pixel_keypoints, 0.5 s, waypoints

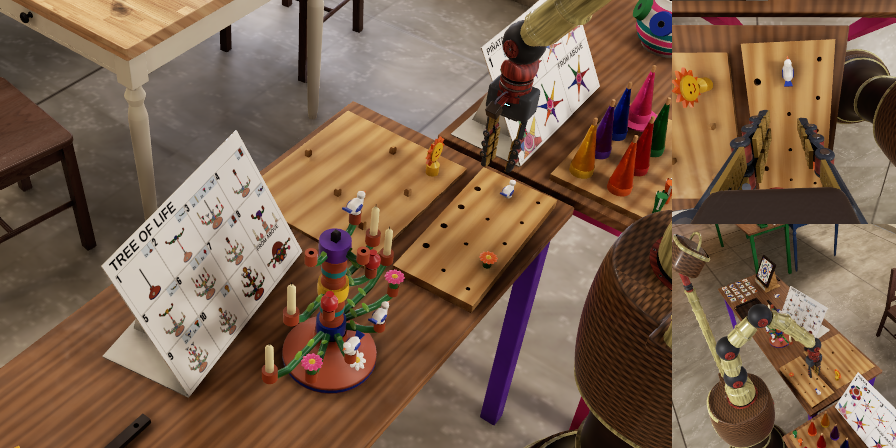R 340 -137 1933, -5 73 68, 82 42 -39, 36. Base. Camera 1387, 4 -72 -69

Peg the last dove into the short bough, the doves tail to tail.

R684347542663407540686421541 B500500500
